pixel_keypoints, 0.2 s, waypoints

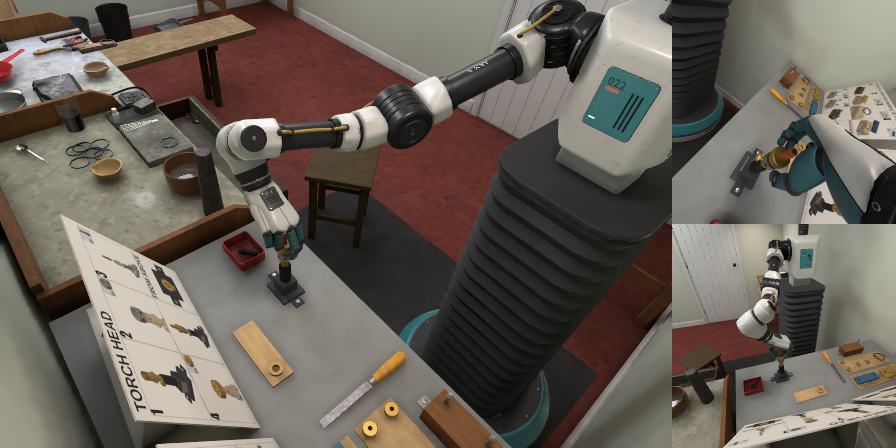R -107 39 893, -6 70 71, 68 55 -49, 39, tips 15 20 124, 24 73 126, 6 73 125, -10 40 66, -21 39 60. Base. Camera 828, 6 -70 -71

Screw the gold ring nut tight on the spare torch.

R445462500439516499455539502t500502500i500496500m500497500r500500500l500500500 B500501500
